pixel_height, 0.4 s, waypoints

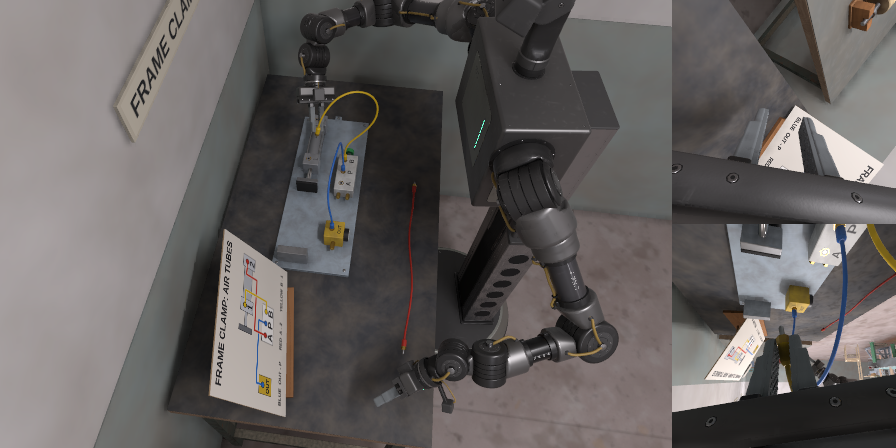R -53 1137 1048, 4 68 -73, 96 18 22, 13. L 120 1251 279, -70 66 -26, -56 -74 -38, 34. Base. Camera 1389, 0 85 53, 100 0 0

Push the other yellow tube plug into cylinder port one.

R308142139503523480487 L383398138 B500500500
